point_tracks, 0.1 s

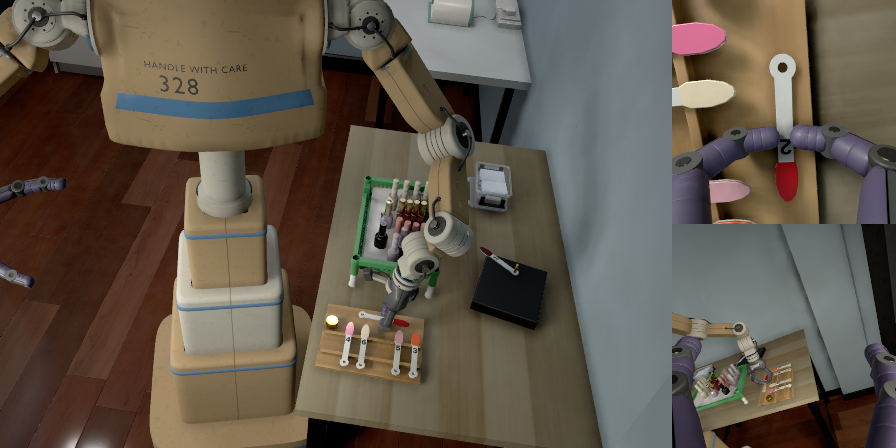R -417 10 889, 99 16 3, -14 92 -36, 126, tips 0 -74 146, 0 74 147. L 104 215 1410, -27 67 69, 21 -66 72, 6, tips 0 12 130, 0 -11 130. Base. Camera 1123, 7 -72 -69
0: (-46.2, 216.1, 0.885)
1: (54.8, 183.4, 0.915)
2: (22.6, 279.4, 0.862)
3: (0.000, -0.074, 0.146)
4: (0.000, 0.074, 0.147)
10: (399.8, 287.1, 1.327)
11: (382.5, 314.7, 1.420)
12: (380.6, 323.8, 1.401)
13: (0.000, 0.012, 0.130)
14: (0.000, -0.011, 0.130)
base: (0.000, 0.000, 0.000)

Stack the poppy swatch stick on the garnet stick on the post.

0: (-46.1, 216.2, 0.885)
1: (55.0, 183.5, 0.915)
2: (22.8, 279.5, 0.862)
10: (400.8, 284.4, 1.322)
11: (383.1, 313.4, 1.412)
12: (381.7, 320.2, 1.398)
13: (0.000, 0.010, 0.129)
14: (0.000, -0.006, 0.128)
